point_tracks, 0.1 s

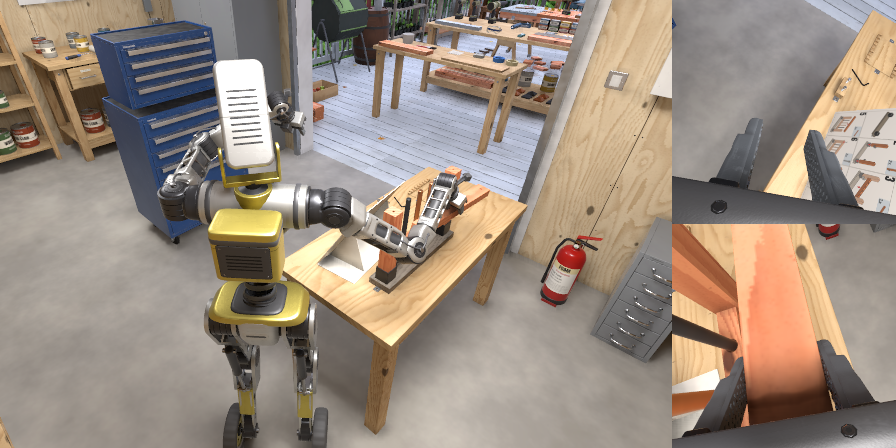R 451 -64 1566, 37 37 85, 70 49 -51, 56. L -147 -353 1550, 22 23 95, 94 22 -27, 38. Base. Camera 1860, 2 -80 -59
0: (448.6, 192.9, 1.463)
1: (444.2, 201.8, 1.585)
2: (461.1, 211.1, 1.547)
10: (285.7, 114.8, 1.436)
11: (303.1, 131.1, 1.542)
12: (289.3, 128.7, 1.558)
base: (0.000, 0.000, 0.000)

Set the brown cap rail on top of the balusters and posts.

0: (452.2, 179.0, 1.442)
1: (448.2, 189.5, 1.562)
2: (462.9, 197.7, 1.529)
10: (285.5, 114.8, 1.436)
11: (303.0, 131.2, 1.542)
12: (289.2, 128.7, 1.558)
